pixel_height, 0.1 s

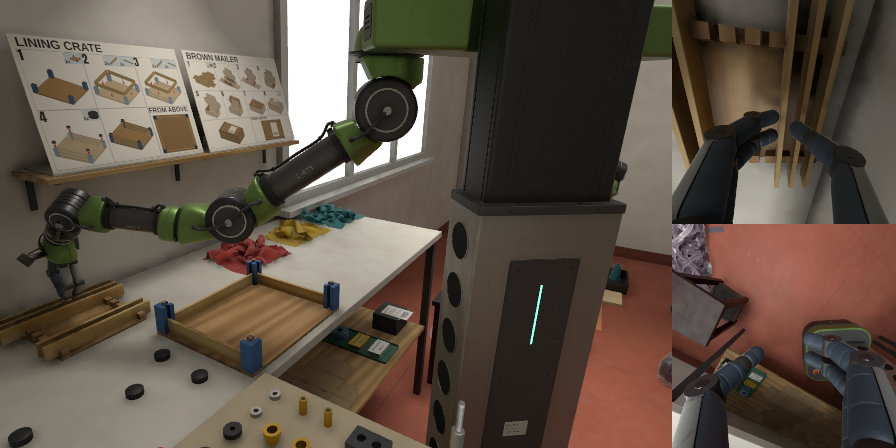R 728 424 1231, -1 100 3, 15 3 -99, 44, tips 0 -31 146, 12 30 146, -12 30 146. L -629 481 913, -7 100 4, -85 -8 51, 12, tips 0 15 146, 12 -14 147, -12 -14 146. Base. Camera 553, 1 31 95, 100 -2 0

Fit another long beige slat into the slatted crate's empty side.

R570236128500500500501t500500500i500501500m500501500 L065299052501500500500t500499499i500500500m500500500 B500500500
